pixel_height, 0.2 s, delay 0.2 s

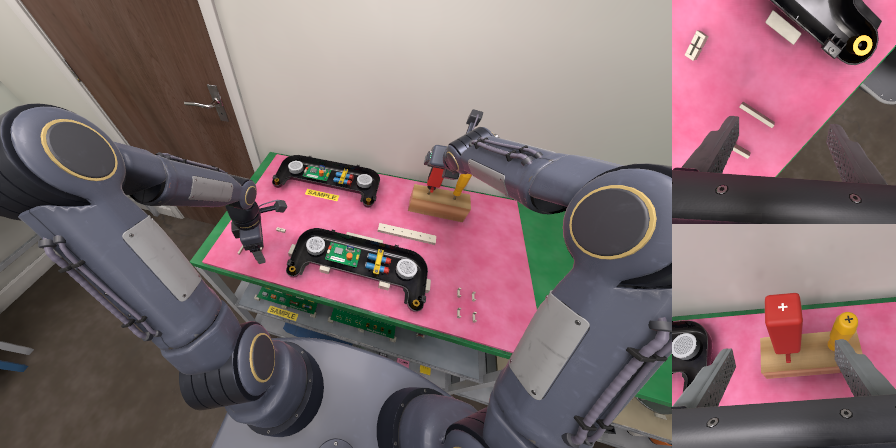R 302 457 554, 20 70 68, 96 0 -28, 91. L -219 622 392, 0 100 0, 25 0 -97, 80. Base. Camera 716, 0 80 61, 100 0 0

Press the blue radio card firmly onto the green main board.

done
